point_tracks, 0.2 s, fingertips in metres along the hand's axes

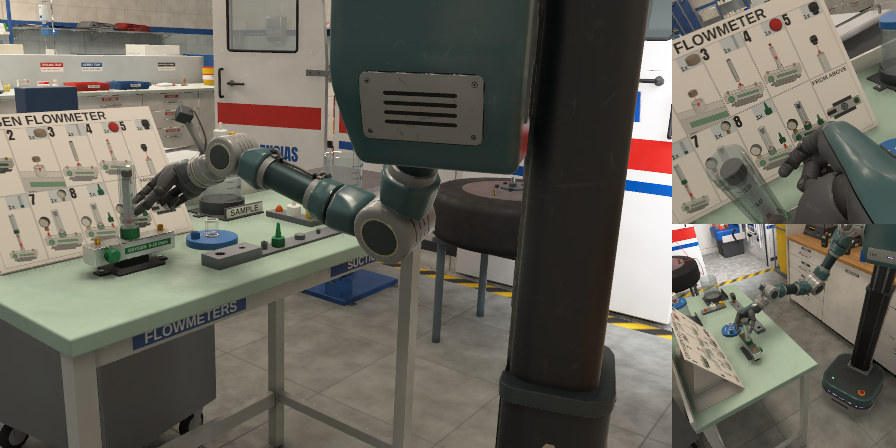R -364 -41 1239, -81 59 -3, -22 -24 94, 22, tips 5 20 123, 15 71 125, 6 43 74, -10 40 66, -21 39 59. Base. Camera 395, 2 -97 -25
0: (190.0, 162.6, 1.243)
1: (136.1, 203.3, 1.219)
2: (137.5, 198.4, 1.259)
3 thumb: (0.005, 0.020, 0.123)
4 index: (0.015, 0.071, 0.125)
5 middle: (0.006, 0.043, 0.074)
6 ring: (-0.010, 0.040, 0.066)
7 little: (-0.021, 0.039, 0.059)
base: (0.000, 0.000, 0.000)

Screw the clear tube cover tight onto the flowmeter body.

0: (185.1, 165.3, 1.239)
1: (130.7, 205.7, 1.217)
2: (132.4, 201.0, 1.254)
3 thumb: (0.020, 0.023, 0.125)
5 middle: (0.006, 0.044, 0.074)
base: (0.000, 0.000, 0.001)
